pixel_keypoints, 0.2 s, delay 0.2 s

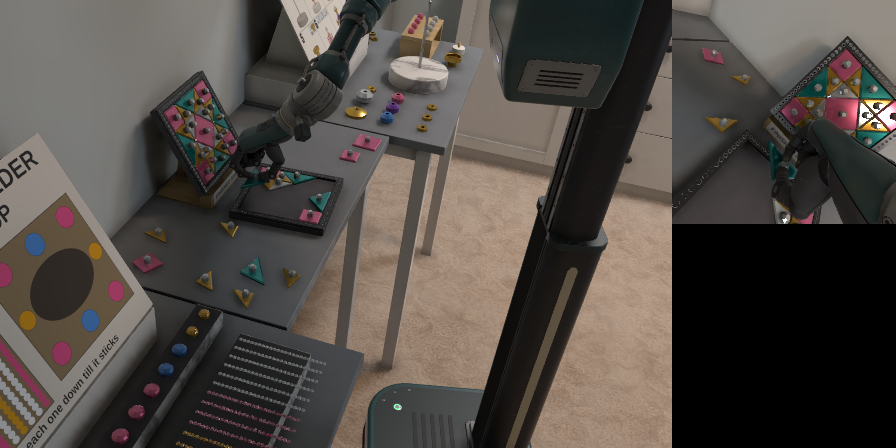R -162 -89 1425, -13 80 59, -99 -13 -4, 2, tips 18 34 106, 19 57 108, 7 45 65, -10 42 58, -22 42 52. Base. Camera 1640, 8 -80 -60

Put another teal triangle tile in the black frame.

R426354515426433514418431513t500503499i500496498m500500500r500500500l501500500 B500500500
